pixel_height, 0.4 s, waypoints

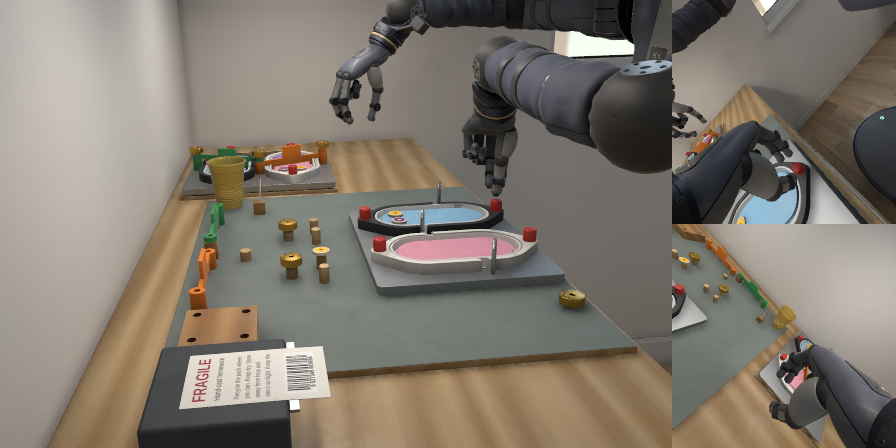R 40 214 1250, 0 100 0, -94 0 -35, 34, tips 15 22 124, 24 71 126, 6 71 125, -10 40 66, -22 39 60. L 243 276 958, -1 100 3, -16 3 -99, 22, tips 15 -28 124, 24 -65 126, 6 -65 125, -10 -40 66, -21 -39 59. Base. Camera 360, -1 33 94, 100 3 0

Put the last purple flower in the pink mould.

R359114146500500500499t500500500i500500500m500500500r500500500l500500499 L496171102500500500499t501501500i500500500m500500500r500500500l500500500 B500500500
